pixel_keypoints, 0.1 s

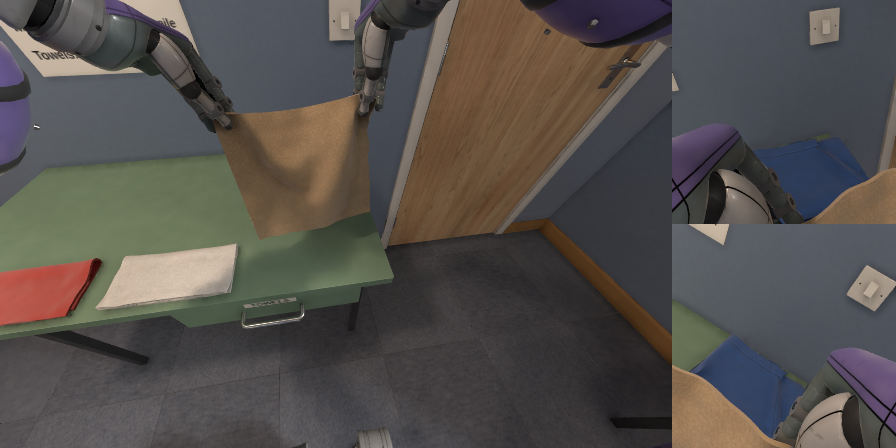R 39 -180 332, -13 67 73, -22 -74 64, 0, tips 15 38 126, 19 51 126, 4 49 126, -12 47 122. L -157 -153 315, 45 54 71, 15 74 -65, 0, tips 15 -37 126, 21 -52 126, 5 -51 127, -13 -47 122. Base. Head -9 49. Camera 1245, 0 -66 -75

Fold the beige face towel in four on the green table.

R550151510528326506524318506t502524491i500488495m500494497r500500500 L293172478385337486388328487t502477491i499511496m500509495r500499500
